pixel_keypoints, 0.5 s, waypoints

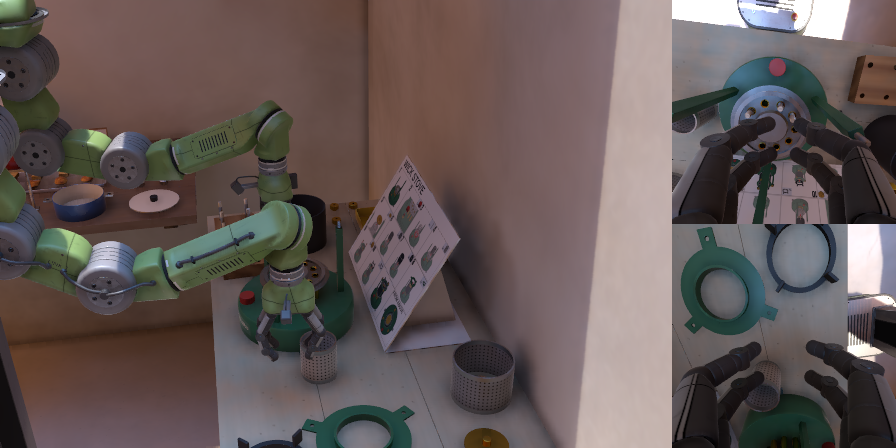R -81 225 1413, 2 88 48, -100 4 -2, 46, tips 18 -31 147, 18 31 147, -18 31 146, -18 -31 146. L -126 19 1677, 3 88 48, -25 -46 85, 18, tips 18 17 146, 18 -17 146, -18 -15 145, -18 15 145. Base. Camera 1034, -2 -88 -48

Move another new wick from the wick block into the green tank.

R452599500471680500438682500t500500500i500500501m500500500r500500500 L418382523421450524424462521t500500500i500499500m500497501r500503501 B500500500
